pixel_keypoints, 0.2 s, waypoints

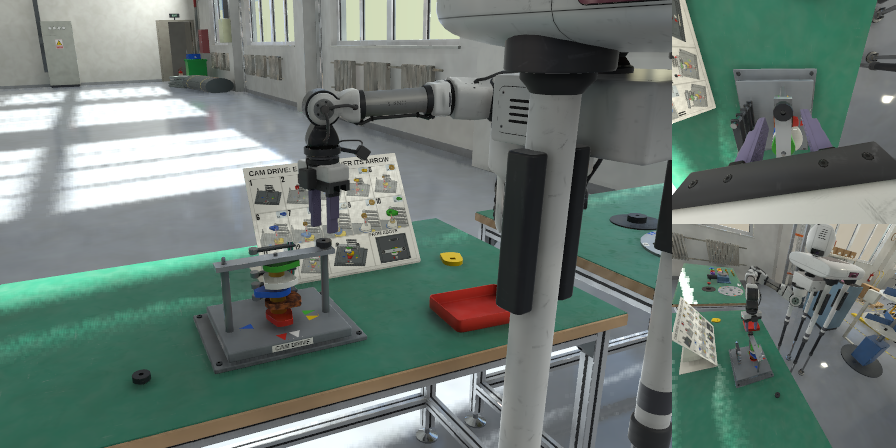R -23 -1 1133, 2 95 30, 58 23 -78, 46. Base. Camera 1383, -2 -95 -30

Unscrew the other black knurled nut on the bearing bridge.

R486415503478500503497511503 B500500500
